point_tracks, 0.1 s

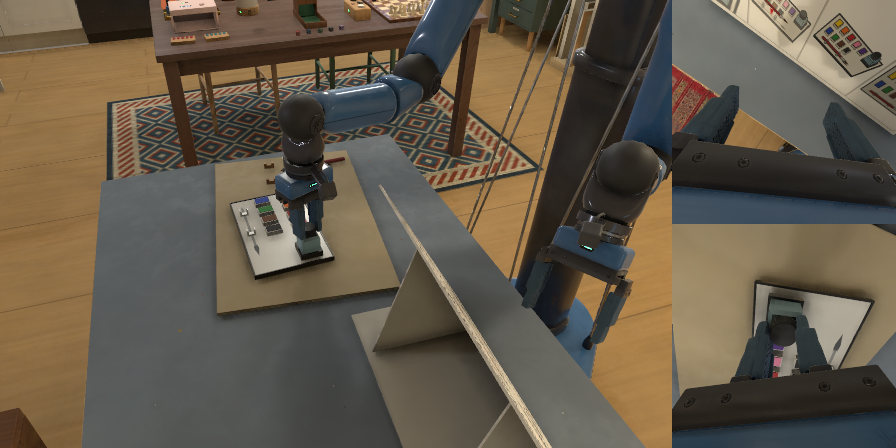R -54 6 981, 1 79 61, -77 40 -50, 28. L 328 133 759, -29 93 22, -67 -36 65, 94. Base. Camera 1505, -1 -79 -62
0: (303.2, 171.4, 0.908)
1: (316.3, 221.0, 0.993)
2: (296.0, 231.2, 0.969)
10: (595.6, 238.2, 0.732)
11: (526.8, 297.2, 0.796)
12: (601.9, 334.9, 0.721)
base: (0.000, 0.000, 0.000)

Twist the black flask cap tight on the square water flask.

0: (303.1, 171.6, 0.908)
1: (319.3, 219.5, 0.997)
2: (292.7, 233.1, 0.966)
10: (595.5, 238.2, 0.732)
11: (526.7, 297.3, 0.796)
12: (601.8, 334.9, 0.721)
